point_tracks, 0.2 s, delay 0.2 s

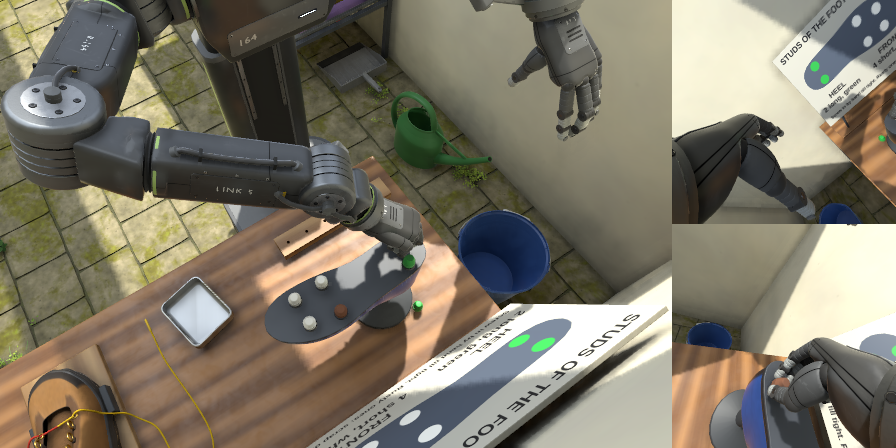R 88 23 729, 1 44 90, 100 7 -5, 9, tips 17 29 104, 19 51 105, 3 50 104, -8 33 51, -18 33 46. L 261 -152 610, 3 44 90, -52 -76 39, 81, tips 13 10 103, 18 -89 104, 3 -90 105, -11 -90 102, -24 -88 86. Base. Camera 864, -4 -44 -90
0: (401.0, 199.6, 0.622)
1: (382.9, 237.1, 0.730)
2: (401.7, 238.5, 0.728)
3: (0.017, 0.029, 0.104)
4: (0.019, 0.051, 0.105)
5: (0.003, 0.050, 0.104)
6: (-0.008, 0.033, 0.051)
7: (-0.018, 0.033, 0.046)
10: (578.8, 29.2, 0.502)
11: (512.8, 79.2, 0.629)
12: (566.6, 131.5, 0.590)
13: (0.013, 0.010, 0.103)
14: (0.018, -0.089, 0.104)
15: (0.003, -0.090, 0.105)
16: (-0.011, -0.090, 0.102)
17: (-0.024, -0.088, 0.086)
base: (0.000, 0.000, 0.000)

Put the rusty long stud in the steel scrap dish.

0: (399.7, 201.1, 0.619)
1: (388.3, 243.0, 0.724)
2: (397.3, 234.6, 0.730)
3: (0.016, 0.034, 0.102)
4: (0.019, 0.048, 0.103)
5: (0.004, 0.048, 0.103)
6: (-0.008, 0.034, 0.050)
7: (-0.017, 0.033, 0.046)
10: (578.6, 29.7, 0.502)
11: (512.7, 79.5, 0.629)
12: (566.4, 131.8, 0.590)
